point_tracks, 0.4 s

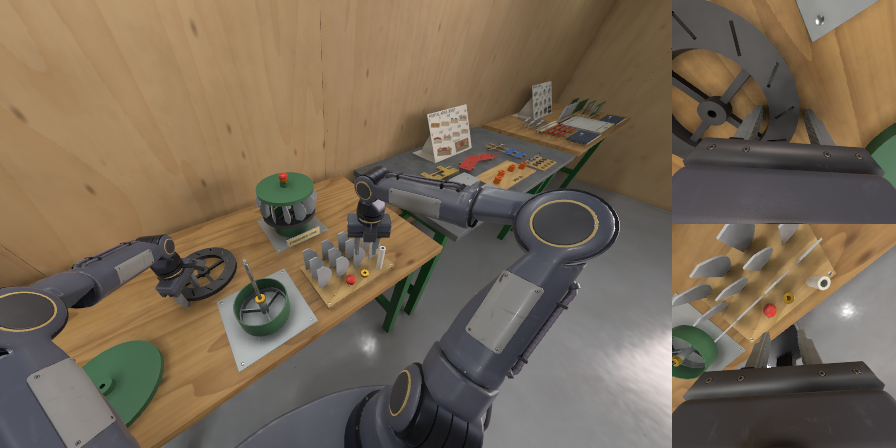R 86 76 658, 0 75 67, 100 1 -1, 39. L -478 231 738, 0 75 66, -1 66 -75, 60. Base. Camera 672, 0 -75 -66
0: (368.4, 217.8, 0.578)
1: (354.4, 248.8, 0.658)
2: (374.4, 248.9, 0.657)
10: (172.3, 271.0, 0.659)
11: (183.7, 304.5, 0.708)
12: (195.6, 282.7, 0.768)
base: (0.000, 0.000, 0.000)

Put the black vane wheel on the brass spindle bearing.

0: (368.4, 217.7, 0.578)
1: (354.3, 248.8, 0.658)
2: (374.4, 248.9, 0.658)
10: (172.5, 270.8, 0.659)
11: (187.0, 298.5, 0.723)
12: (193.0, 287.6, 0.753)
